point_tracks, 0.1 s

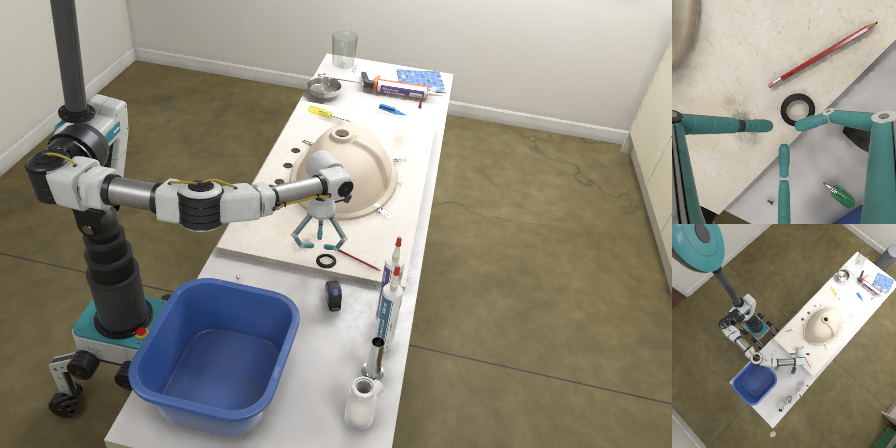R -50 76 1722, -7 76 65, -4 65 -76, 33, tips 0 -23 167, 20 12 168, -20 12 168. Base. Camera 1228, 7 -76 -65
0: (319.8, 217.6, 1.645)
1: (318.3, 242.9, 1.743)
2: (317.2, 255.1, 1.702)
3: (0.000, -0.023, 0.167)
4: (0.020, 0.012, 0.168)
5: (-0.020, 0.012, 0.168)
base: (0.000, 0.000, 0.000)

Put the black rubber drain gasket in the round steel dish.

0: (319.3, 224.3, 1.659)
1: (317.8, 249.1, 1.757)
2: (316.7, 261.4, 1.717)
